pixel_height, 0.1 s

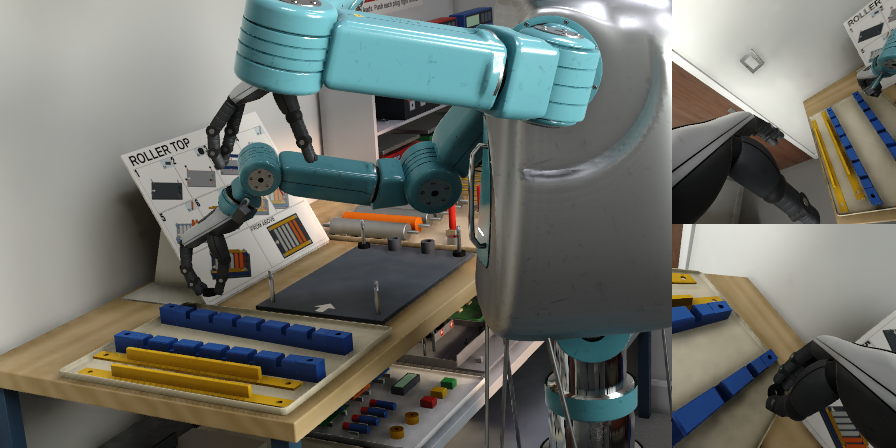R -255 564 1760, 0 100 0, -95 0 32, 18, tips 15 28 125, 22 61 125, 4 62 125. L -114 286 1430, 0 100 0, 99 0 -16, 96, tips 15 12 123, 21 -106 124, 4 -106 125. Base. Camera 623, -2 26 97, 100 8 0

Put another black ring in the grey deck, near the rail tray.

R217260099500500500485t501504499i500498499m500499499 L264155336 B500500500
